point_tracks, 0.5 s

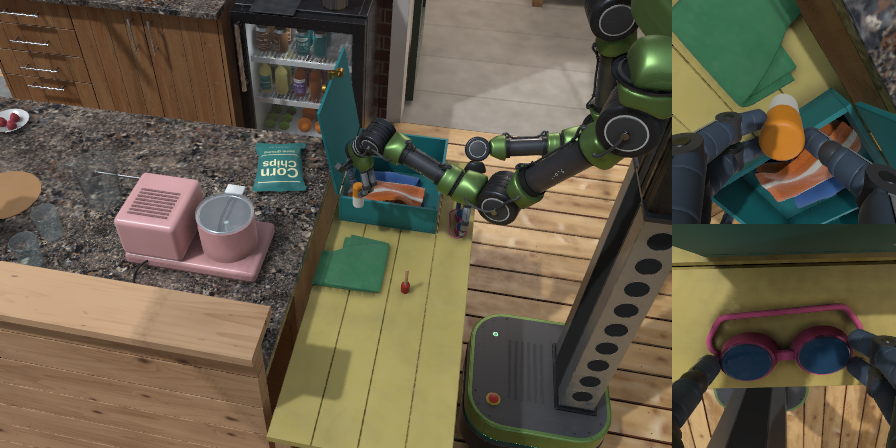R 390 -15 2033, -6 68 73, 14 -72 68, 98, tips 0 -59 145, 12 57 147, -12 57 146. L 65 -105 1859, 1 69 72, -60 -57 56, 24, tips 0 21 145, 12 -21 147, -12 -19 146. Base. Camera 1472, -1 -70 -72
0: (469.1, 190.3, 1.945)
1: (460.9, 232.1, 1.992)
2: (461.2, 205.0, 2.073)
3: (0.000, -0.059, 0.145)
4: (0.012, 0.057, 0.147)
5: (-0.012, 0.057, 0.146)
10: (358.7, 153.1, 1.773)
11: (353.0, 181.6, 1.872)
12: (362.7, 190.1, 1.847)
13: (0.000, 0.021, 0.145)
14: (0.012, -0.021, 0.147)
15: (-0.012, -0.019, 0.146)
base: (0.000, 0.000, 0.000)

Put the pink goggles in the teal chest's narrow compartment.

0: (469.1, 190.3, 1.945)
1: (461.0, 229.4, 2.000)
2: (461.3, 207.4, 2.065)
3: (0.000, -0.042, 0.146)
4: (0.012, 0.045, 0.148)
5: (-0.012, 0.042, 0.148)
10: (358.7, 153.0, 1.773)
11: (354.7, 183.0, 1.867)
12: (361.0, 188.5, 1.851)
13: (0.000, 0.011, 0.142)
14: (0.012, -0.012, 0.144)
15: (-0.012, -0.012, 0.144)
